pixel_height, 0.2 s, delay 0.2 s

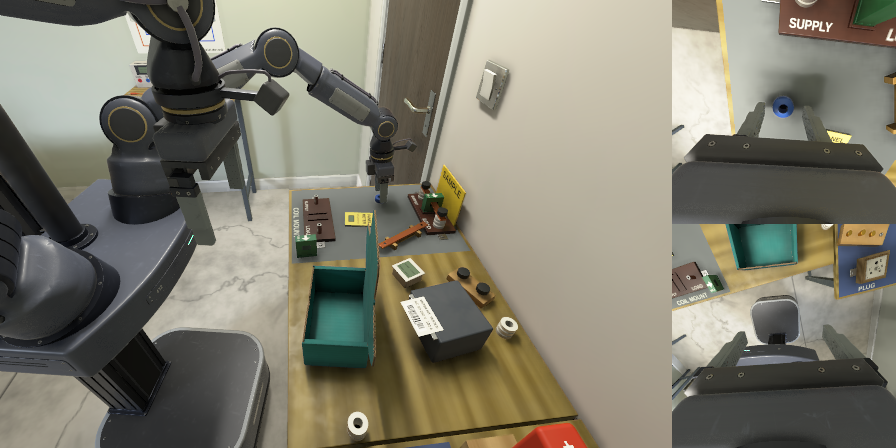R -147 246 330, 0 100 0, -6 0 -100, 110. L 148 547 807, 8 100 1, 12 0 -99, 54. Base. Camera 579, 1 64 77, 100 -1 0

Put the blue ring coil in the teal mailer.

R220204333500500500500 L379196016500500500497 B500500500
